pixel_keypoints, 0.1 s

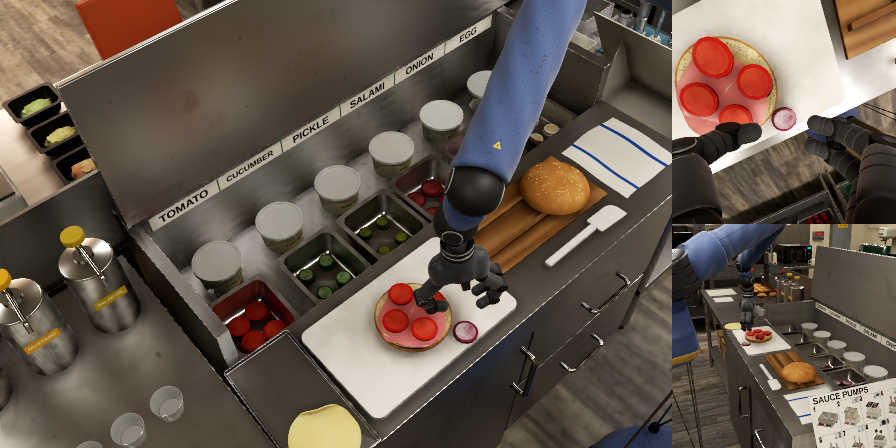R 244 155 1366, 17 61 78, 97 -25 -2, 52, tips 0 -38 162, 15 37 163, -15 36 163. Base. Camera 1369, -7 -64 -77

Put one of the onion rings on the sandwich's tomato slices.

R624569501606630498642608505t500500500i500500500m500500500 B500500500
